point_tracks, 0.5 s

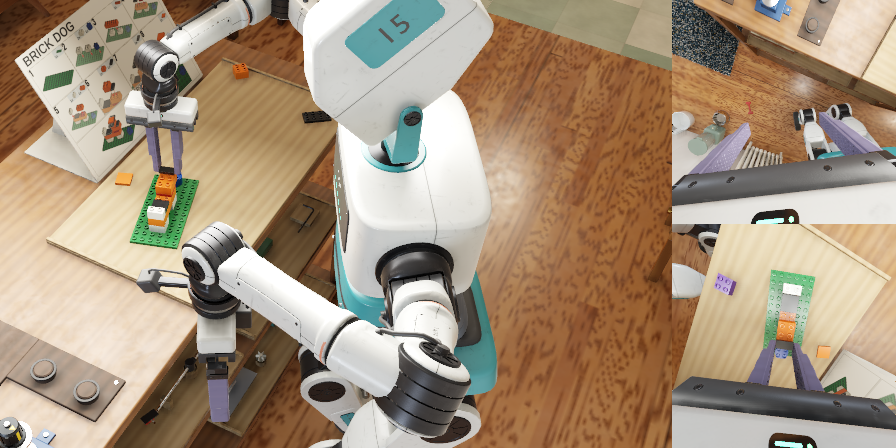R -339 -119 1760, -6 67 74, -99 -13 4, 31. L -165 209 1245, -7 67 74, -8 -74 67, 128. Base. Camera 1338, 7 -67 -74
0: (161.8, 118.7, 1.672)
1: (179.2, 165.7, 1.759)
2: (154.3, 162.4, 1.761)
10: (216.7, 320.1, 1.157)
11: (219.8, 327.3, 1.294)
12: (219.1, 415.9, 1.196)
base: (0.000, 0.000, 0.000)

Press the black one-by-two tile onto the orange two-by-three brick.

0: (162.2, 121.3, 1.676)
1: (172.0, 167.1, 1.764)
2: (162.1, 165.8, 1.765)
